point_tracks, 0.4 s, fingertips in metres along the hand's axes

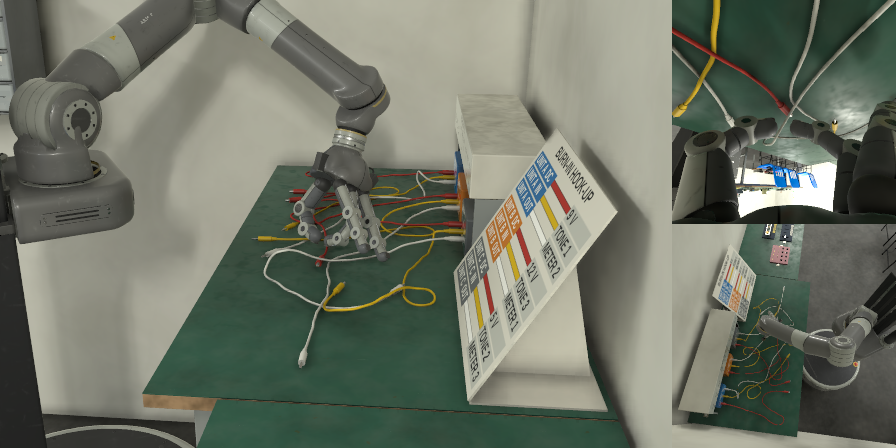R -25 34 1403, -26 96 -3, 71 17 -69, 15, tips 0 -20 158, 30 120 161, 0 18 160, -30 125 157. Base. Camera 560, 0 -94 -35
0: (338.2, 177.2, 1.406)
1: (314.1, 240.0, 1.415)
2: (327.5, 243.6, 1.391)
3 thumb: (0.000, -0.020, 0.158)
4 index: (0.030, 0.120, 0.161)
5 middle: (0.000, 0.018, 0.160)
6 ring: (-0.030, 0.125, 0.157)
base: (0.000, 0.000, 0.000)

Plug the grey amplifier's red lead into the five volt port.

0: (326.3, 175.3, 1.421)
1: (311.8, 240.5, 1.414)
2: (330.1, 241.4, 1.401)
3 thumb: (0.000, -0.021, 0.158)
4 index: (0.030, 0.122, 0.159)
5 middle: (0.000, 0.018, 0.161)
